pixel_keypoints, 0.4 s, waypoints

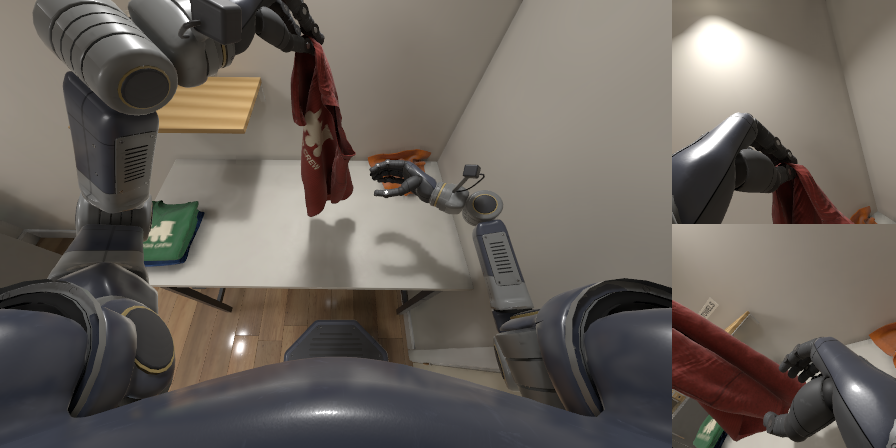R 103 -107 561, -98 15 15, -6 -87 50, 54, tips 15 13 124, 21 81 125, 4 82 125, -13 82 122, -28 84 110. L -35 -265 324, 61 -8 79, -16 96 22, 0, tips 14 -41 125, 23 -51 126, 5 -51 126, -13 -47 121, -28 -49 109. Base. Head 0 60. Camera 695, 0 -50 -87

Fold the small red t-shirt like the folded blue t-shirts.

R589422502542455497538417503t500500500i500501500m500501500l500500500 L396134499475238499477214499t505469485i496518491m500508496r500500500l500499500 B500500500 E500499
